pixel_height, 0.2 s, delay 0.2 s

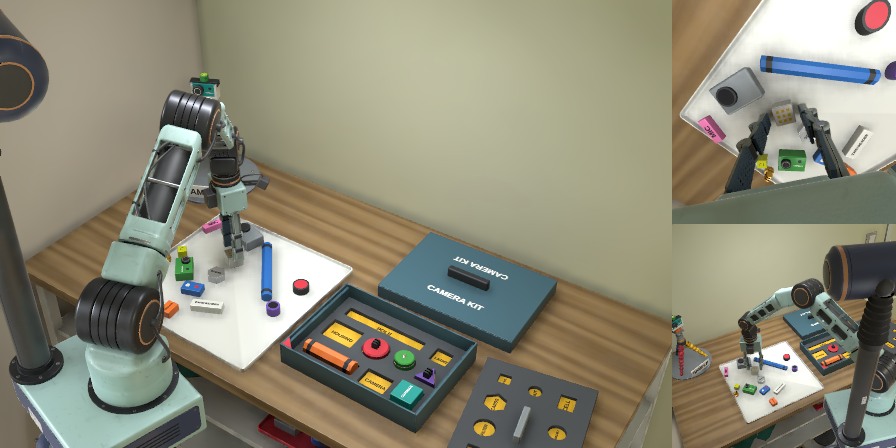R -247 1250 1609, 0 100 0, 42 0 -91, 51. Base. Camera 1307, 0 59 80, 100 1 0

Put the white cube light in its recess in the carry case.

R233249042500500500500 B500500500
